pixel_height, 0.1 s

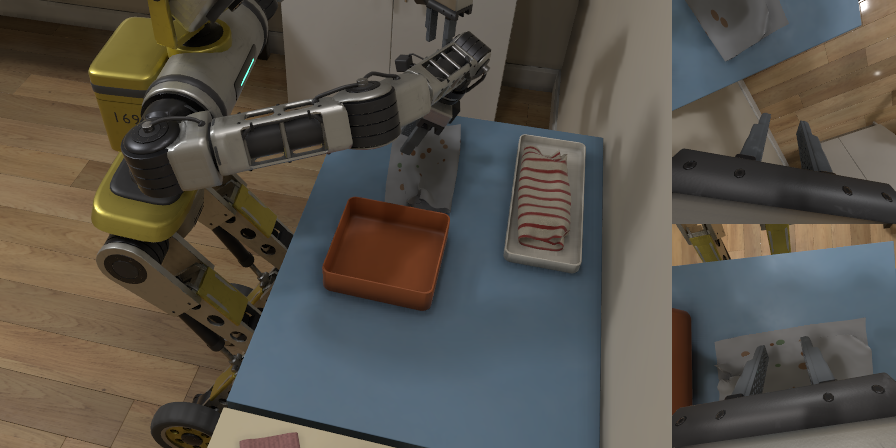R 126 879 1049, -42 91 4, 10 0 100, 42. L 199 807 1272, 0 100 0, -64 0 77, 34. Base. Camera 939, -1 73 69, 100 1 0

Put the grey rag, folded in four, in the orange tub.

R407139058500501500500 L438038132500500500500 B500500500
